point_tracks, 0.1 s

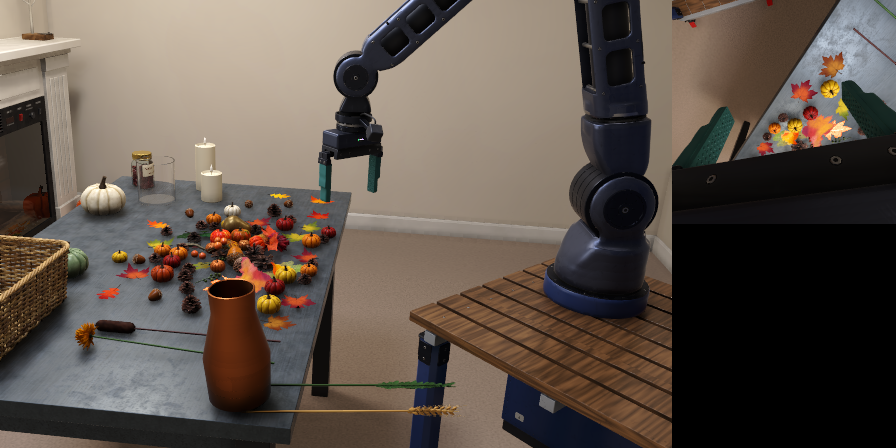R 26 -66 1331, -5 94 34, -77 18 -61, 110. Camera 676, 5 -94 -34
0: (351.9, 128.8, 1.291)
1: (373.1, 184.5, 1.371)
2: (322.5, 194.7, 1.292)

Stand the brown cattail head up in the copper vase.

hold
